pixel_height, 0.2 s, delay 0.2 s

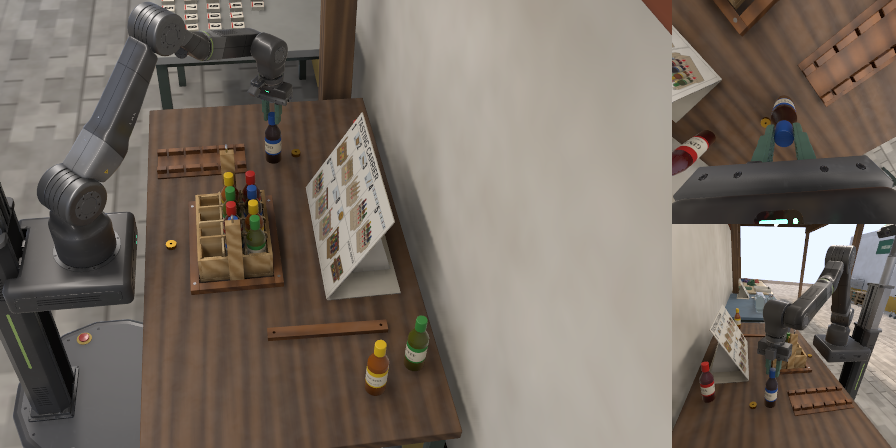R -132 1343 1758, 0 100 0, -91 0 41, 25. Base. Camera 1500, 3 71 70, 100 -4 0

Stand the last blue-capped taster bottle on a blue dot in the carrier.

R268109204500500500475 B500500500
